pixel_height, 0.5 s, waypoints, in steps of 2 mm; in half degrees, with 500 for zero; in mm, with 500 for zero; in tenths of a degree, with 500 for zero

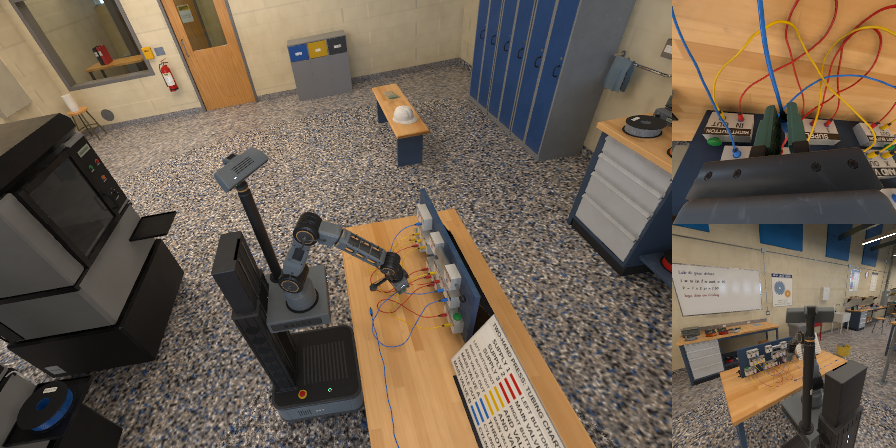R 97 1157 879, 19 98 10, -44 0 90, 12. Base. Camera 1327, -10 65 75, 99 15 0

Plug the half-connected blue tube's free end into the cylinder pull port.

R426282126500537500488 B500500500
